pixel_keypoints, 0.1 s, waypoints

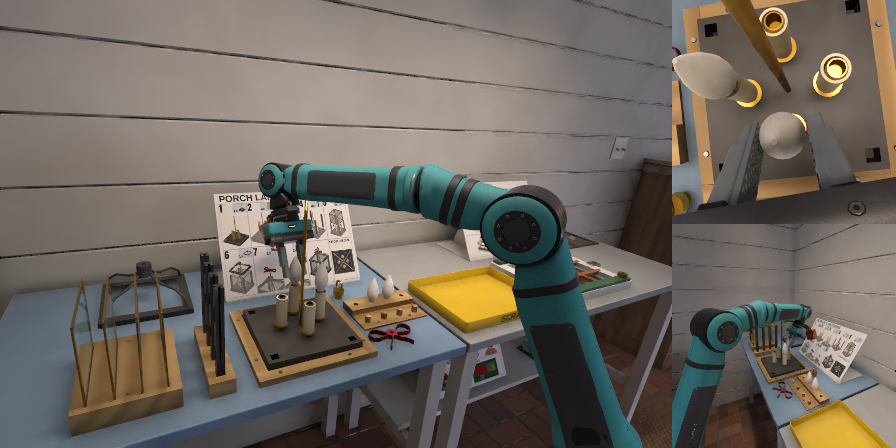R -99 114 932, 17 98 -9, -85 10 -51, 33. Base. Camera 555, 7 -95 -31

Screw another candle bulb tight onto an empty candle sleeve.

R455495506468568494449570507 B500500500
